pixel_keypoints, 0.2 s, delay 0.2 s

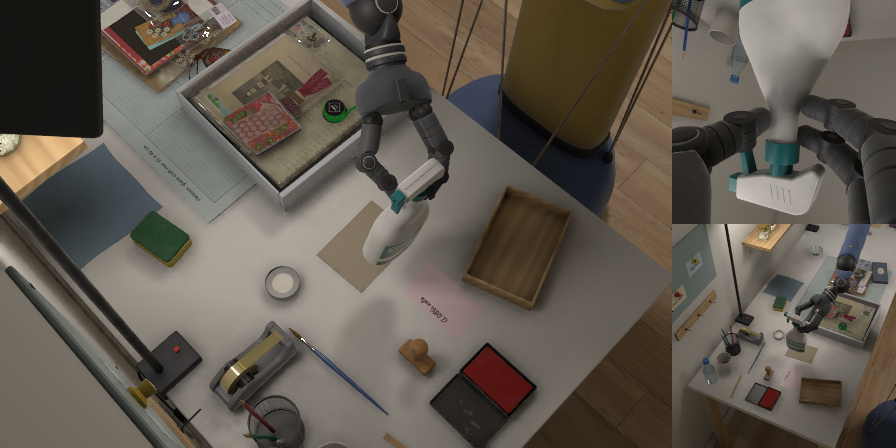R 109 -52 1155, 20 98 6, 96 -20 21, 22, tips 0 -22 176, 15 23 178, -15 22 178. Camera 1317, -4 -44 -90

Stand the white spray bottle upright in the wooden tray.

R594327521627438519642426517t500528487i500476491m500476490
